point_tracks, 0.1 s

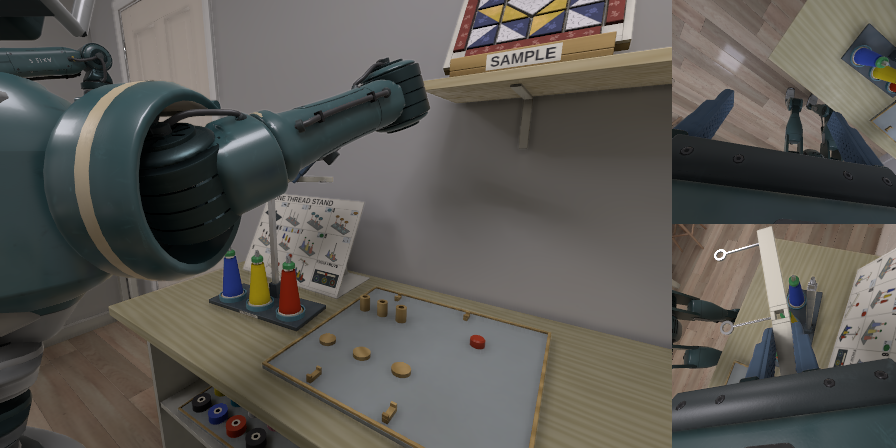R -99 -116 799, -66 71 23, 11 -22 97, 20. L -581 -194 828, 1 98 22, 98 3 -19, 110. Base. Camera 1217, -1 -98 -22
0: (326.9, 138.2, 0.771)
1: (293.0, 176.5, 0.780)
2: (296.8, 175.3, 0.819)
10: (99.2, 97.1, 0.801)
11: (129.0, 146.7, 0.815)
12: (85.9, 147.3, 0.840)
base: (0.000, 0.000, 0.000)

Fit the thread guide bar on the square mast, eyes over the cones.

0: (324.0, 134.7, 0.777)
1: (292.2, 171.9, 0.809)
2: (295.3, 171.4, 0.827)
10: (99.2, 97.1, 0.801)
11: (128.9, 146.7, 0.815)
12: (85.9, 147.3, 0.840)
